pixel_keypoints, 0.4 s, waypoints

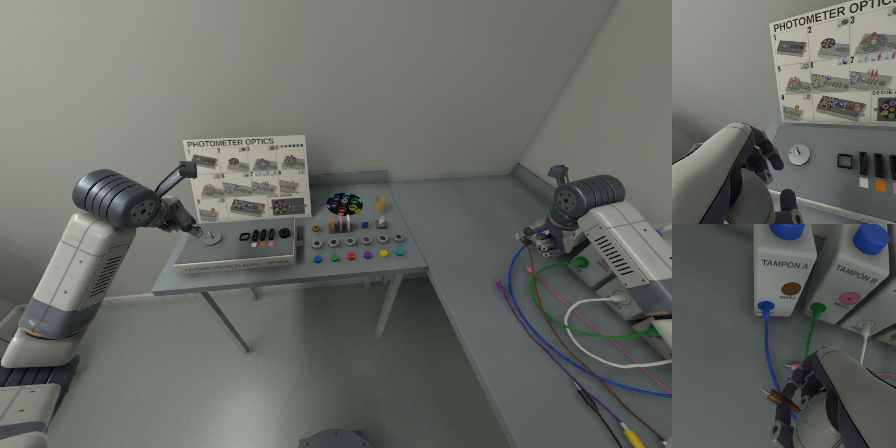R 517 53 628, -36 46 82, 92 31 23, 0, tips 18 38 105, 18 58 108, 6 45 63, -10 43 56, -22 42 51. L -340 11 551, 22 57 79, 67 51 -54, 13, tips 18 -27 106, 17 -67 108, 6 -43 74, -10 -40 66, -21 -39 60. Base. Head 0 43. Camera 580, 0 -73 -68

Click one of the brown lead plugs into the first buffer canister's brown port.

R753516499691521514697531513t503527478i507472475m500499501r500500500l501499500 L320457500365512496360499504t500501500i500500500m500500500r500499500l500500500 B500500500
